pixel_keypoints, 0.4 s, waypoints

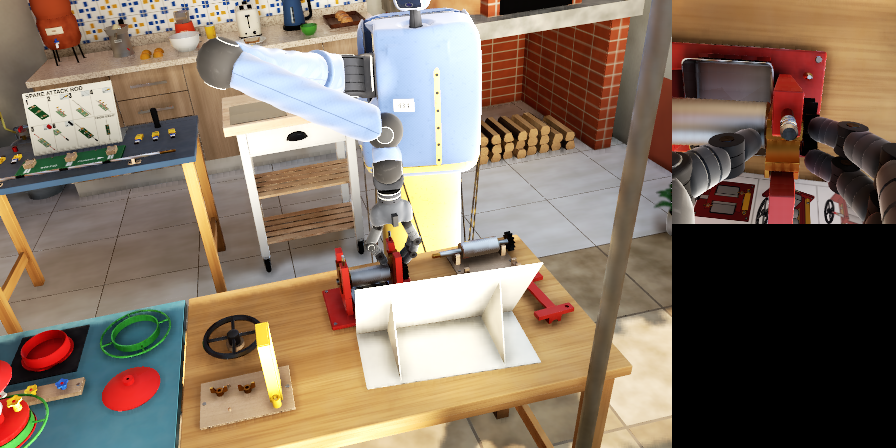R 158 86 1550, 11 85 52, 98 -19 9, 38, tips 0 -31 177, 15 29 178, -15 29 178. Base. Camera 1039, -11 -85 -52

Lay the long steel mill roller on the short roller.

R554475489543536488570528490t500488500i500512501m500512500 B500500500
